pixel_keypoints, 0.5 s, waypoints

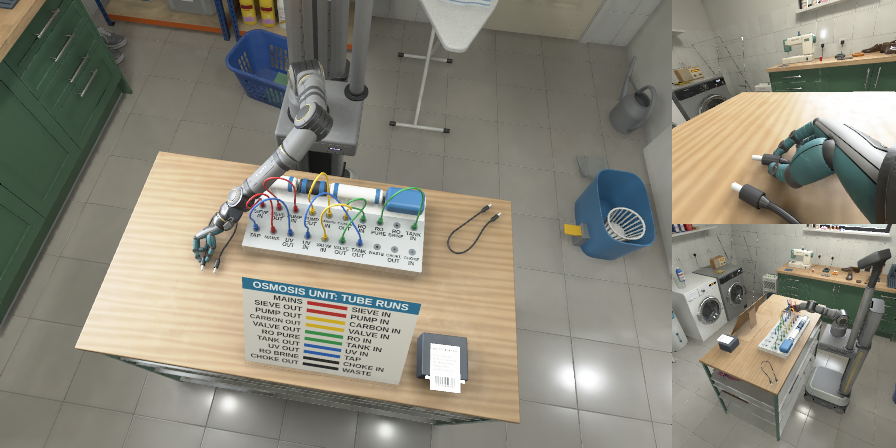R -399 105 1263, -7 98 19, -99 -8 8, 0, tips 14 31 104, 18 51 105, 5 37 60. Base. Camera 1191, 2 -45 -89

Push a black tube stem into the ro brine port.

R369493501371550502367551501t501516494i498482492m500500495 B500500500
